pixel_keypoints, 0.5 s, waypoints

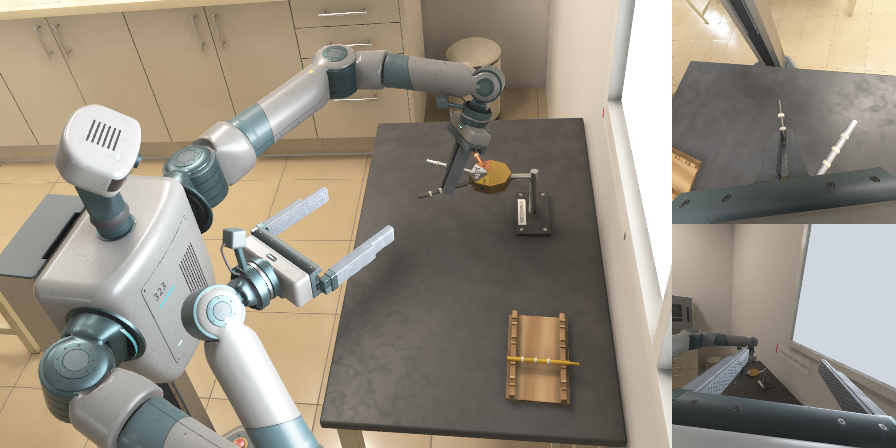R 24 -12 1077, 72 -50 48, 68 43 -59, 128. L 261 -86 1693, -27 85 45, -20 -51 84, 9. Camera 1257, -15 -72 -68

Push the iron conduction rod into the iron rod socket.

R455550500482457500551519500 L635372501616438498619444503
